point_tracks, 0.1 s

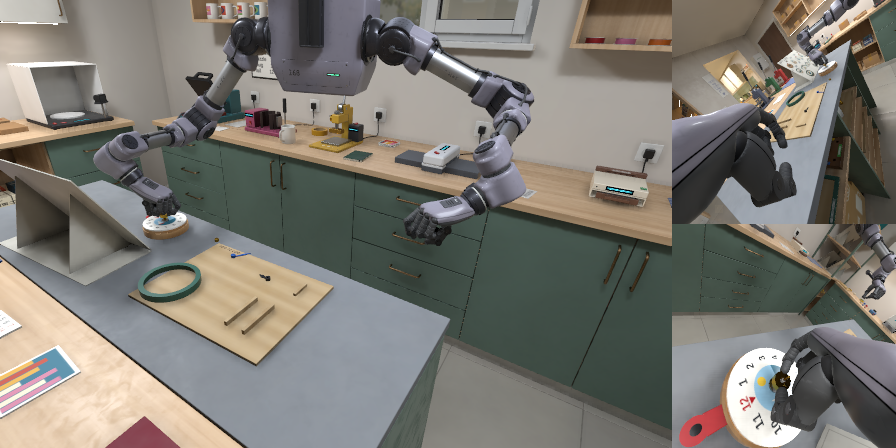R -538 -21 1166, -3 88 48, 100 2 3, 10, tips 15 27 108, 22 61 109, 5 45 63, -12 43 56, -28 40 51. L 195 43 867, -36 85 40, 93 27 25, 10, tips 15 -29 108, 22 -64 109, 5 -44 74, -11 -40 66, -27 -38 59. Base. Camera 1453, 2 -89 -46
0: (155.8, 180.8, 1.108)
1: (158.7, 216.3, 1.165)
2: (168.4, 216.5, 1.166)
3: (0.015, 0.027, 0.108)
4: (0.022, 0.061, 0.109)
5: (0.005, 0.045, 0.063)
6: (-0.012, 0.043, 0.056)
7: (-0.028, 0.040, 0.051)
10: (442.6, 196.6, 0.820)
11: (423.9, 243.2, 0.871)
12: (412.8, 239.8, 0.864)
13: (0.015, -0.029, 0.108)
14: (0.022, -0.064, 0.109)
15: (0.005, -0.044, 0.074)
16: (-0.011, -0.040, 0.066)
17: (-0.027, -0.038, 0.059)
base: (0.000, 0.000, 0.000)

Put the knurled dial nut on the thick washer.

0: (156.1, 181.5, 1.109)
1: (160.5, 217.1, 1.166)
2: (167.0, 217.2, 1.167)
3: (0.017, 0.032, 0.107)
4: (0.022, 0.057, 0.107)
5: (0.005, 0.045, 0.062)
6: (-0.012, 0.042, 0.056)
7: (-0.027, 0.040, 0.051)
10: (442.5, 196.6, 0.819)
11: (423.9, 243.2, 0.871)
12: (412.7, 239.8, 0.863)
14: (0.022, -0.063, 0.109)
16: (-0.011, -0.039, 0.066)
